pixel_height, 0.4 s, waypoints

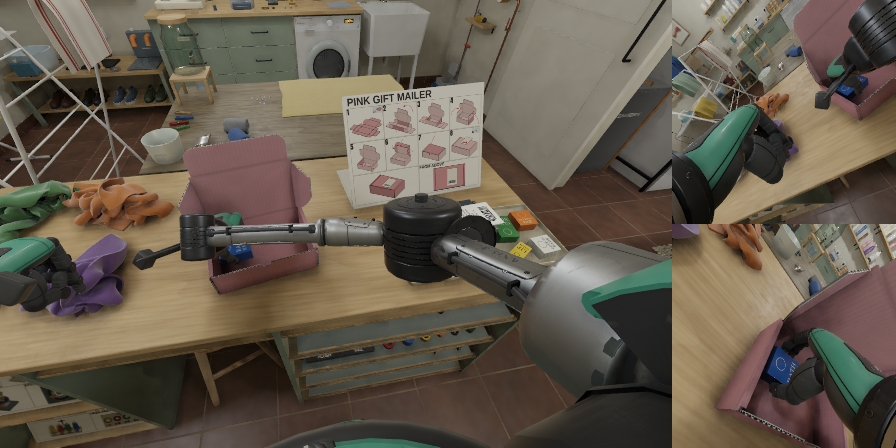R -235 519 399, 13 98 14, -36 -8 93, 44, tips 15 17 124, 24 76 125, 6 77 125, -10 43 56, -22 42 51. L -388 378 219, -2 99 14, 17 14 -98, 0, tips 21 -44 80, 17 -47 124, 6 -44 75, -10 -40 66, -23 -39 60. Base. Head -19 46. Camera 572, 1 73 68, 100 -1 0

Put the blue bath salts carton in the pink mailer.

R234256024500500501485t503533491i498483497m500484495r500500500l501499500 L075286195t500501500i500499501m500500500r500500500l500500501 B500500500 E500500
